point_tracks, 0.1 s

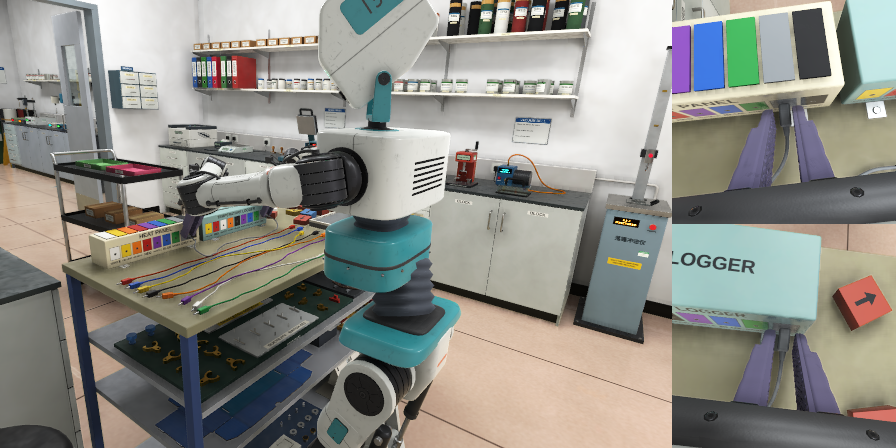R -273 -48 1612, -45 72 52, 59 -20 78, 20. L -475 27 1325, -47 72 50, 54 -22 81, 20. Base. Camera 471, 4 -96 -28
0: (276.8, 187.3, 1.549)
1: (261.5, 211.7, 1.596)
2: (268.8, 210.0, 1.627)
10: (198.7, 203.3, 1.265)
11: (192.4, 229.8, 1.341)
12: (182.2, 232.7, 1.309)
base: (0.000, 0.000, 0.000)

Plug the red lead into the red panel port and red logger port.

0: (277.6, 183.3, 1.532)
1: (263.3, 207.6, 1.587)
2: (271.5, 206.2, 1.615)
10: (200.9, 197.9, 1.255)
11: (192.0, 225.4, 1.326)
12: (182.8, 228.4, 1.291)
